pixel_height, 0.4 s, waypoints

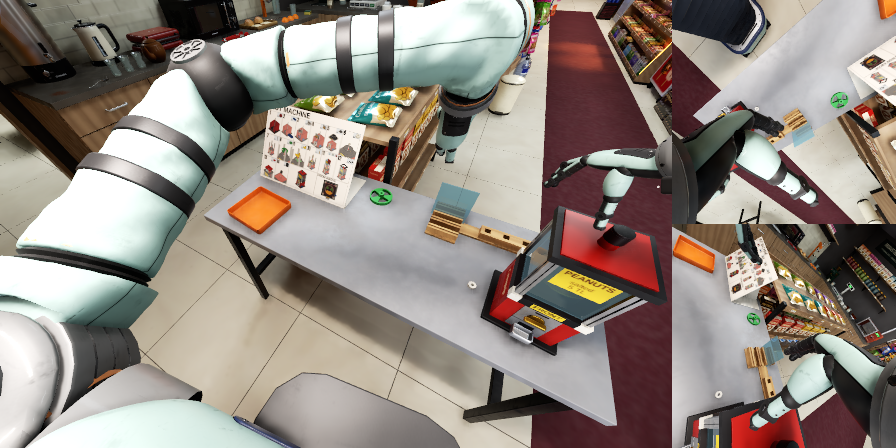R 382 288 293, 0 100 0, -17 0 99, 81, tips 13 -10 103, 18 89 104, 3 90 105. L 193 215 417, 36 32 88, -3 -93 35, 81, tips 13 10 103, 18 -89 104, 3 -90 105. Base. Head 20 45. Camera 669, -2 75 66, 100 2 0

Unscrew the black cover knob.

R573200381t500500500 L416158404446481522500t500500500i500500500 E496498
